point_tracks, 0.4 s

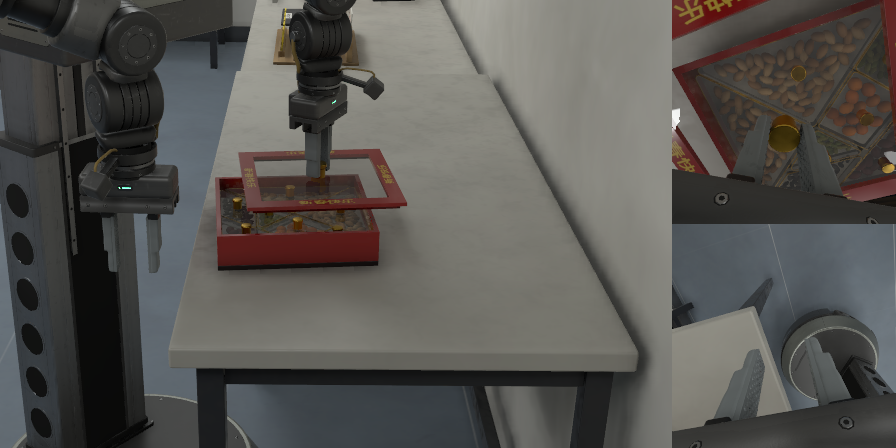R -250 45 1330, -2 92 40, -100 -3 2, 38. L -28 -90 1668, -2 91 40, -41 36 -84, 25. Base. Camera 691, 2 -92 -40
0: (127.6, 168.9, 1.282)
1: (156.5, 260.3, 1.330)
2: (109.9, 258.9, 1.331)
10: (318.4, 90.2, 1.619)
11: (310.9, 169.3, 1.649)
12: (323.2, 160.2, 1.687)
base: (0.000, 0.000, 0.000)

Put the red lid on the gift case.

0: (127.5, 168.8, 1.282)
1: (156.4, 260.3, 1.330)
2: (109.8, 258.8, 1.331)
10: (291.3, 100.2, 1.594)
11: (285.6, 179.5, 1.627)
12: (296.3, 172.3, 1.656)
